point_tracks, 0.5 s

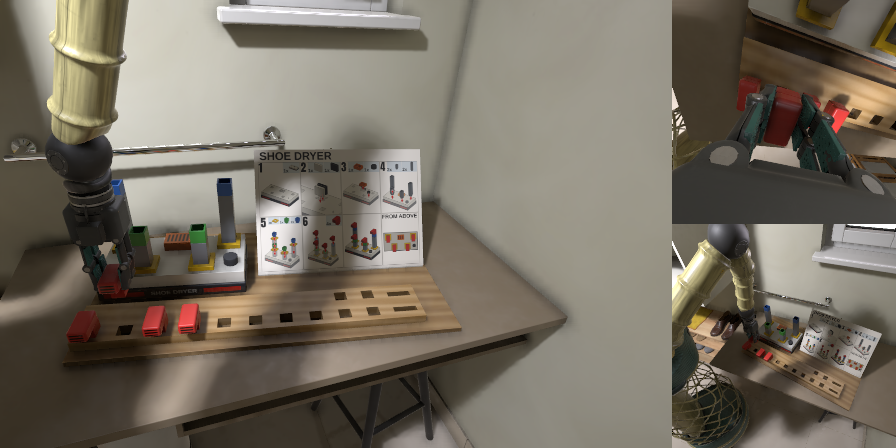R -400 90 736, -6 85 52, 98 -4 18, 31. Camera 633, 6 -86 -51
0: (96.8, 215.3, 0.675)
1: (97.4, 273.8, 0.732)
2: (128.1, 272.1, 0.741)

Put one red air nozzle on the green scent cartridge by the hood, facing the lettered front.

0: (108.9, 151.7, 0.717)
1: (110.4, 211.8, 0.774)
2: (135.1, 210.9, 0.783)
